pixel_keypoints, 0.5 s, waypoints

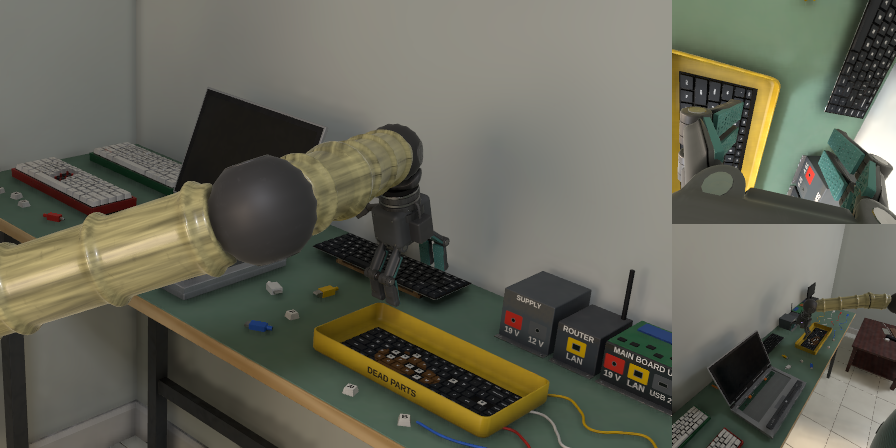R 118 90 1675, 14 84 52, 70 -46 55, 103. Camera 779, 7 -93 -37

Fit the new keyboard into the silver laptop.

R569443607525537607572508610
